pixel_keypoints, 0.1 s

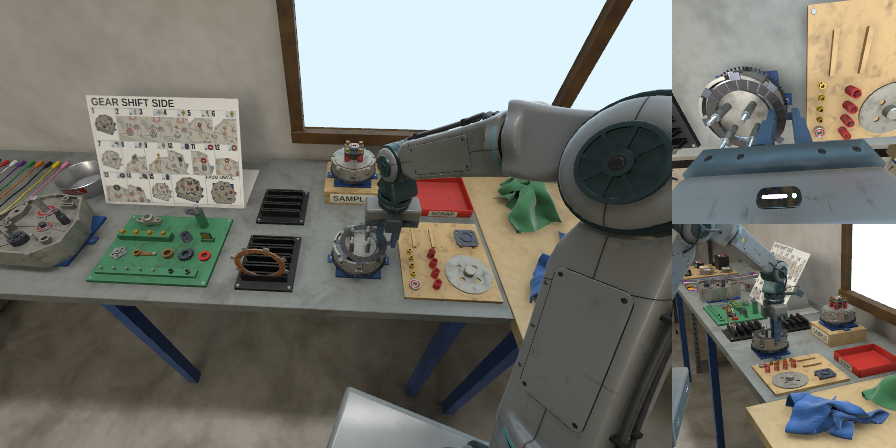R 118 41 706, 0 69 72, 100 4 -3, 21. Base. Head 21 46. Camera 616, 0 -69 -72

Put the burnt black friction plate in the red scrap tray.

R557458477545517479555517480 E499500
